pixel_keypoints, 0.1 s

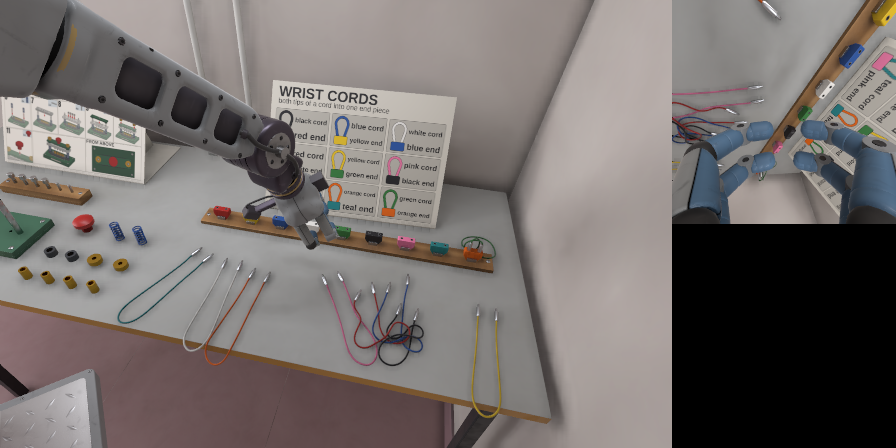R -30 2 715, 29 43 86, -32 -80 51, 26, tips 18 -18 131, 18 25 131, -18 17 131, -18 -18 131. Camera 622, 3 -74 -67

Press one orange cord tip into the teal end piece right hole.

R443447506469515501457495498t500499500i500497500m500500500r500500500
